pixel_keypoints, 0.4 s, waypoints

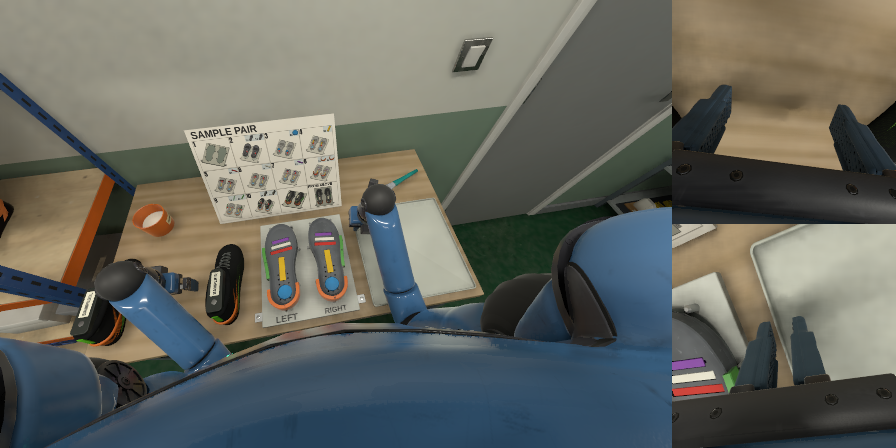R 77 7 755, -9 27 96, 100 1 9, 18. L -452 182 663, -18 33 93, -97 9 -22, 94. Base. Head -10 60. Camera 702, 0 -50 -87

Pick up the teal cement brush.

R536473475520484486537491481 L316590501 B500500500 E499500
